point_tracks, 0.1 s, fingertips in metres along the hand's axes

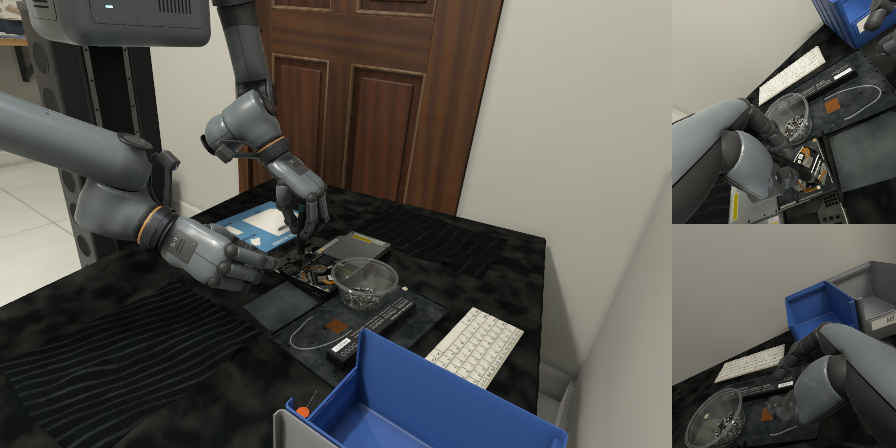R -105 56 596, 69 28 67, 55 39 -73, 8, tips 17 29 123, 25 64 125, 6 44 75, -13 40 67. L -65 10 755, -2 87 49, -91 -22 35, 8, tips 16 -34 123, 24 -57 124, 6 -59 124, -14 -43 56. Base. Camera 960, 7 -90 -44
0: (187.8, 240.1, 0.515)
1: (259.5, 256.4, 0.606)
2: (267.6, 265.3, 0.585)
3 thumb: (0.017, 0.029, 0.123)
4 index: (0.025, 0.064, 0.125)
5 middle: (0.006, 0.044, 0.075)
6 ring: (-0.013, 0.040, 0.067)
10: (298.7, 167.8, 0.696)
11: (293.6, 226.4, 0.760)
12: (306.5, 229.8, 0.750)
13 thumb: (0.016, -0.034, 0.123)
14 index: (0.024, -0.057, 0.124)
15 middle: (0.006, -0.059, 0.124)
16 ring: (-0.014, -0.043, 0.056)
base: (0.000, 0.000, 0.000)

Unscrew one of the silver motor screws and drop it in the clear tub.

0: (188.1, 240.3, 0.515)
1: (259.7, 256.5, 0.606)
2: (267.9, 265.4, 0.585)
4 index: (0.025, 0.063, 0.125)
5 middle: (0.006, 0.044, 0.074)
10: (299.9, 169.3, 0.694)
11: (294.9, 228.4, 0.755)
12: (305.6, 229.0, 0.755)
13 thumb: (0.021, -0.069, 0.106)
14 index: (0.023, -0.039, 0.115)
15 middle: (0.006, -0.039, 0.112)
16 ring: (-0.013, -0.042, 0.057)
